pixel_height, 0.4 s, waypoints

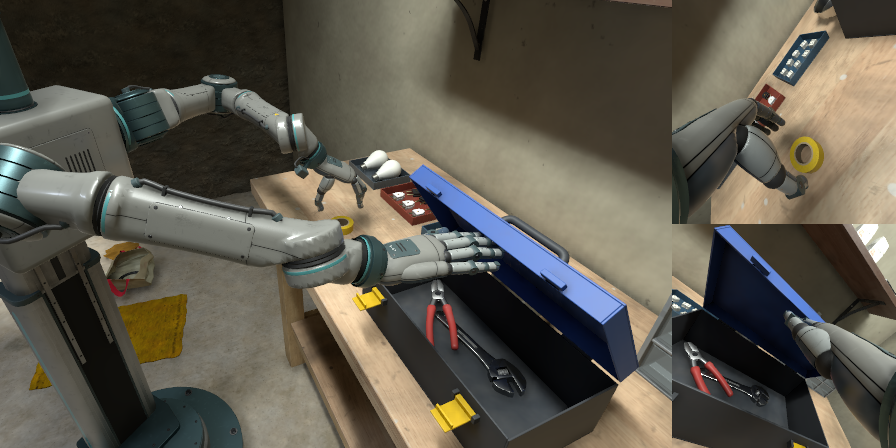R 142 420 472, 46 88 14, 83 -48 28, 27, tips 56 104 74, 27 140 92, 4 151 96, -17 141 92, -40 121 80. L 8 533 902, -1 99 11, -99 1 -16, 82, tips 15 1 122, 22 -95 121, 4 -97 123, -13 -97 120, -28 -96 102. Camera 607, 0 55 84, 100 1 0

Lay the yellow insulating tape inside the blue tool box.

R435286187500500500499t500500500i500500500m499500500r500500500l500500500 L340205070500500500499t500500500i500500500m500500500r500500500l500500500
